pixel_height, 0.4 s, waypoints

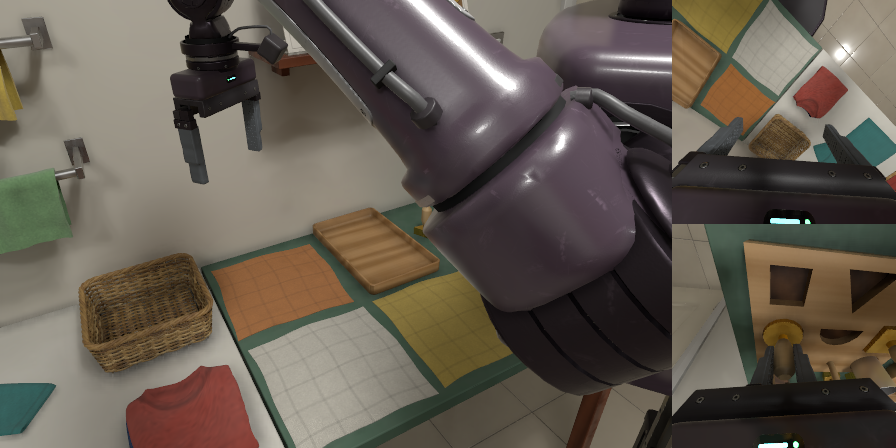R 466 586 997, -25 91 32, -79 0 -61, 24. L -156 243 603, 0 100 0, -45 0 -89, 110. Base. Camera 648, -2 51 86, 100 4 0

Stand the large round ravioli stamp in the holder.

R537216063500500500522 L228156406500500500500 B500500500
